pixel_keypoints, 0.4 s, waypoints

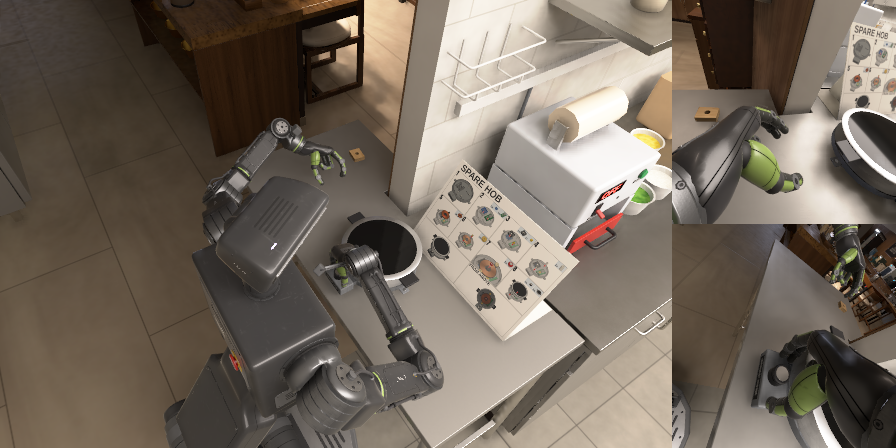R 11 139 1401, -4 63 77, -28 -75 60, 61, tips 15 9 124, 23 85 125, 6 85 125, -10 40 66, -22 39 57. L -13 -150 1562, 37 92 11, -85 38 -36, 62, tips 15 -8 125, 23 -85 125, 6 -86 125, -10 -40 66, -22 -40 59. Base. Camera 1205, 2 -65 -76

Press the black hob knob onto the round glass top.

R506530494508587492499549496t500500500i500500500m500500500r500501504l501500503 L481376500t500501500i500500500m500500500l501500500 B500500500
